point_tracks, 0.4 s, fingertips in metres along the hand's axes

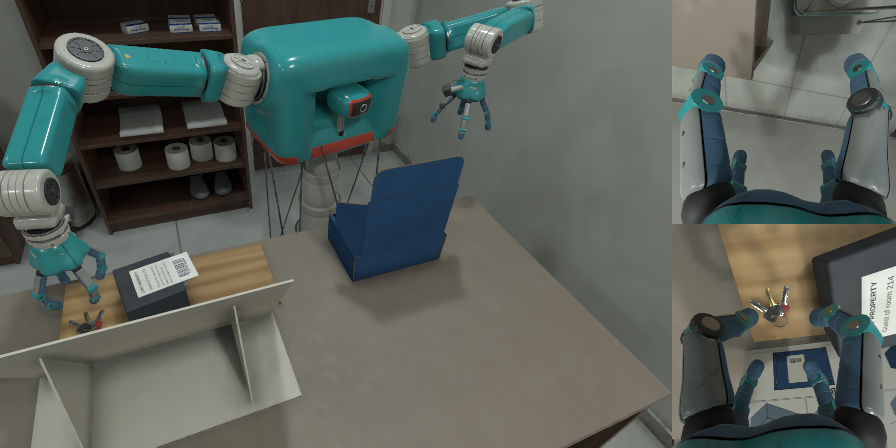R -462 116 739, -5 76 65, 86 36 -36, 65, tips 0 -40 123, 40 0 123, 0 39 123, -40 0 123. L 341 -277 1125, -5 76 65, -98 -18 12, 126, tips 0 73 123, 72 0 123, 0 -73 123, -73 0 123. Base. Camera 1531, 6 -76 -65
0: (50.8, 238.7, 0.661)
1: (62.7, 277.7, 0.754)
2: (93.1, 297.7, 0.724)
3 thumb: (0.000, -0.040, 0.123)
4 index: (0.040, 0.000, 0.123)
5 middle: (0.000, 0.039, 0.123)
6 ring: (-0.040, 0.000, 0.123)
10: (471.7, 78.3, 1.047)
11: (432.9, 117.7, 1.134)
12: (487.1, 125.5, 1.116)
13 thumb: (0.000, 0.073, 0.123)
14 index: (0.072, 0.000, 0.123)
15 middle: (0.000, -0.073, 0.123)
16 ring: (-0.073, 0.000, 0.123)
base: (0.000, 0.000, 0.000)

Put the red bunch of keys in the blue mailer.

0: (44.7, 247.7, 0.661)
1: (56.9, 285.8, 0.754)
2: (87.2, 306.3, 0.724)
10: (471.8, 78.4, 1.047)
11: (433.0, 117.7, 1.134)
12: (487.2, 125.5, 1.116)
14 index: (0.073, 0.000, 0.123)
15 middle: (0.000, -0.074, 0.123)
16 ring: (-0.072, 0.000, 0.123)
